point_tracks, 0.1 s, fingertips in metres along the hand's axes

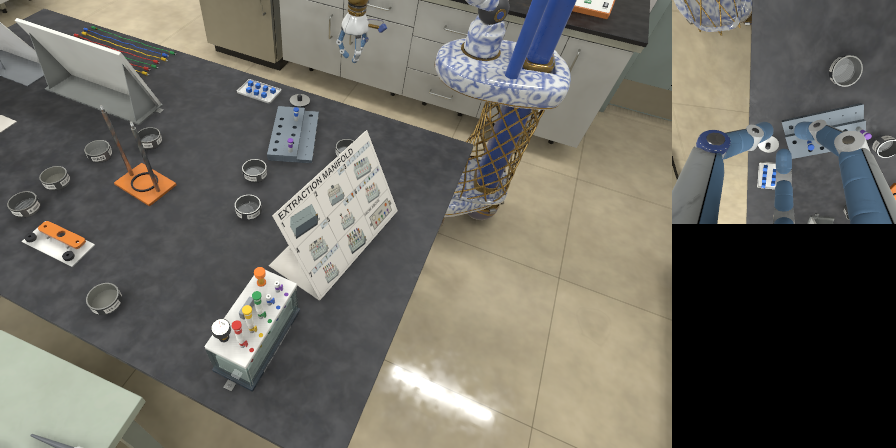R 59 -579 1540, -5 62 78, -73 51 -45, 27, tips 0 -22 146, 18 11 146, -19 11 146. Base. Camera 1924, 4 -63 -78
0: (355.0, 20.2, 1.446)
1: (357.0, 52.0, 1.550)
2: (347.1, 56.6, 1.529)
3 thumb: (0.000, -0.022, 0.146)
4 index: (0.018, 0.011, 0.146)
5 middle: (-0.019, 0.011, 0.146)
base: (0.000, 0.000, 0.000)

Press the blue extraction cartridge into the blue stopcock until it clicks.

0: (355.0, 20.2, 1.446)
1: (356.9, 52.1, 1.550)
2: (347.1, 56.7, 1.529)
4 index: (0.019, 0.011, 0.146)
5 middle: (-0.018, 0.011, 0.146)
base: (0.039, 0.001, 0.026)
